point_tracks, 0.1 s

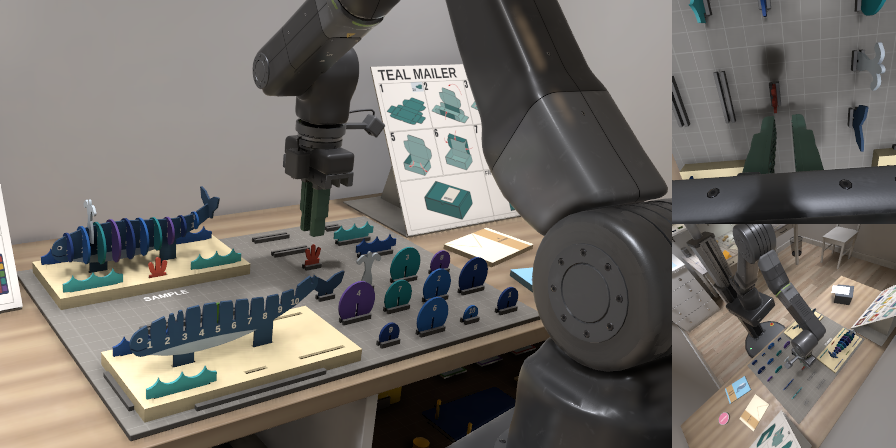R -34 1 1148, -9 94 34, 57 33 -75, 14. Base. Camera 487, 9 -93 -35
0: (318.4, 143.3, 1.107)
1: (305.3, 220.0, 1.161)
2: (318.2, 227.8, 1.135)
base: (0.000, 0.000, 0.000)

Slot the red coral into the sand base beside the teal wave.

0: (320.6, 151.5, 1.125)
1: (307.8, 226.4, 1.180)
2: (320.5, 234.3, 1.154)
